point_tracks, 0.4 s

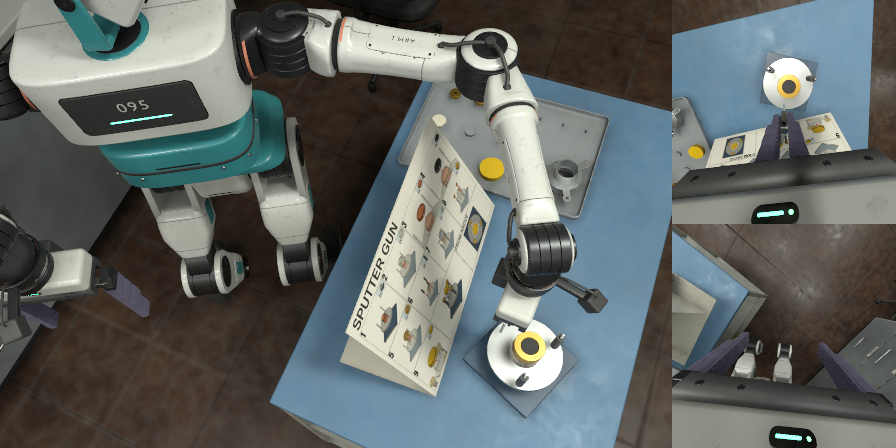R -349 129 844, 12 43 89, -99 13 6, 128. L 287 144 952, 11 44 89, -45 82 -34, 12. Base. Camera 1127, -12 -43 -89
0: (49.4, 283.3, 0.737)
1: (144.4, 305.1, 0.840)
2: (46.6, 317.6, 0.849)
10: (522.9, 286.2, 0.845)
11: (506.5, 319.6, 0.946)
12: (513.4, 302.3, 0.957)
base: (0.000, 0.000, 0.000)

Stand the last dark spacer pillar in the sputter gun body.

0: (49.5, 283.3, 0.737)
1: (144.5, 305.1, 0.840)
2: (46.6, 317.6, 0.849)
10: (519.2, 289.7, 0.862)
11: (505.5, 319.0, 0.966)
12: (509.7, 308.4, 0.973)
